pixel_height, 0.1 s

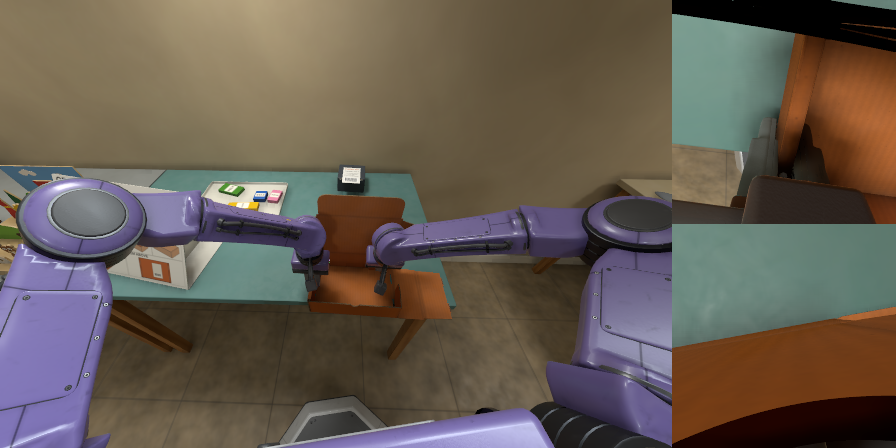R 131 586 380, 3 94 34, 100 0 -8, 0. L -65 595 336, 0 100 0, 100 0 -8, 14. Base. Camera 638, 0 72 69, 100 0 0

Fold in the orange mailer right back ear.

R381266065500500500501 L313280041500501500495 B500500500
